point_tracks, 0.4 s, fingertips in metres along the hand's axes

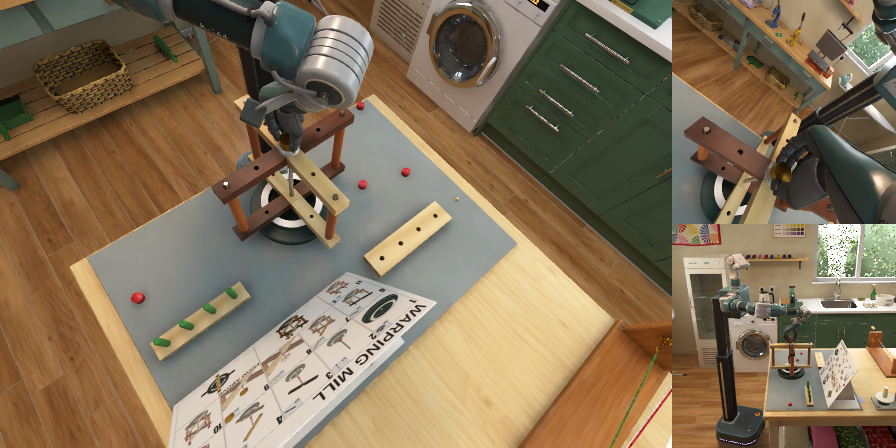R -86 -147 563, -3 47 88, -65 -68 34, 21, tips 15 28 124, 21 63 126, 4 65 126, -12 58 122, -28 60 109. Base. Camera 726, 9 -41 -91
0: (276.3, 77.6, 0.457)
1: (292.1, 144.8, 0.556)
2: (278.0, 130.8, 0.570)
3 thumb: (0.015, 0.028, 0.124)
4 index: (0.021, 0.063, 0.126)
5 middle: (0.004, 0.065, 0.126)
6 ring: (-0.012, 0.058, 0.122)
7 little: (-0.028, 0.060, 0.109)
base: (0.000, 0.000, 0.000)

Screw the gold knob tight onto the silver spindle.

0: (282.4, 74.9, 0.460)
1: (283.7, 141.7, 0.558)
2: (286.9, 130.9, 0.571)
3 thumb: (0.017, 0.050, 0.117)
4 index: (0.020, 0.049, 0.121)
5 middle: (0.005, 0.056, 0.122)
6 ring: (-0.012, 0.059, 0.122)
7 little: (-0.027, 0.059, 0.109)
